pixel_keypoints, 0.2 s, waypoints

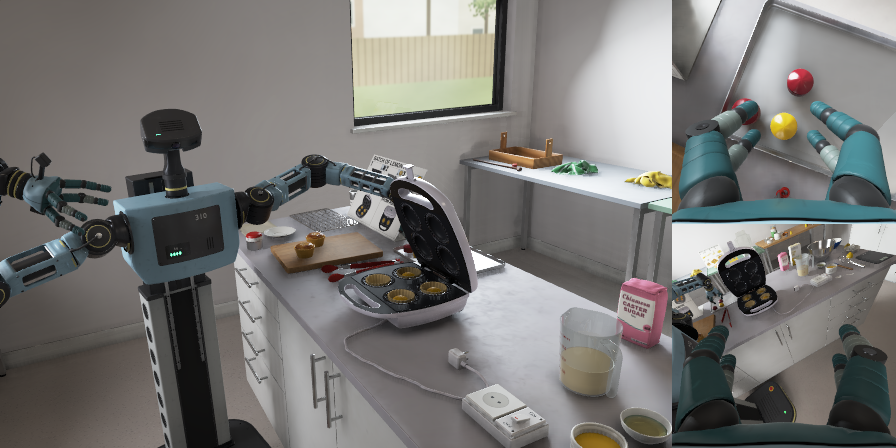R -531 -33 1161, 93 33 18, -1 50 -87, 112, tips 19 -66 131, 19 66 131, -19 66 131, -19 -66 131. L 295 46 1880, 39 70 60, 71 18 -68, 54, tips 19 35 131, 19 -35 131, -19 -35 131, -19 36 131. Base. Camera 700, -5 -95 -30

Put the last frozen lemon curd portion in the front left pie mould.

R201448500269455500244498500 L573491506593530504574523507t500500500m500500500r500500500 B500500500
